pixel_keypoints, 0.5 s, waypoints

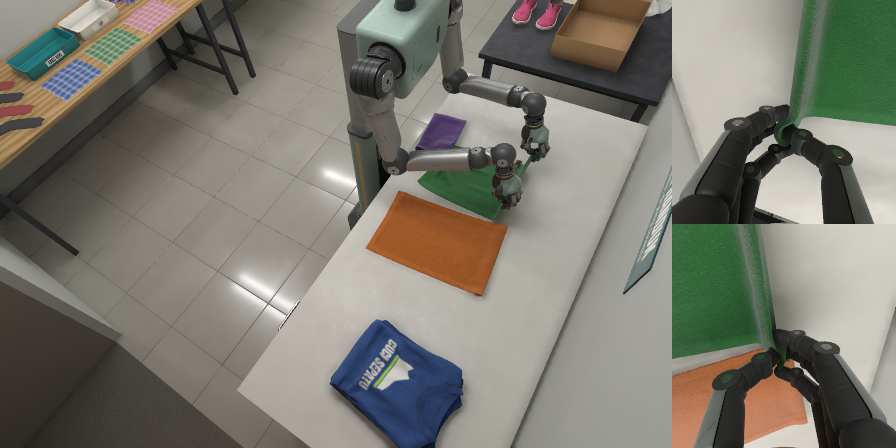R 613 -77 1560, 34 61 71, 74 29 -60, 3, tips 0 -12 144, 23 -3 145, 0 9 148, -23 -6 142. L 753 -263 1652, 34 62 71, -75 -27 60, 3, tips 0 6 142, 23 -1 145, 0 -15 148, -23 10 142. Base. Camera 2266, -14 -52 -84

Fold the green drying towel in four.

R660426503663461498667462502t500522488i500491495m500482492r500498498 L690353503691389498694390502t500483491i500508496m500517493r500501500 B500500500
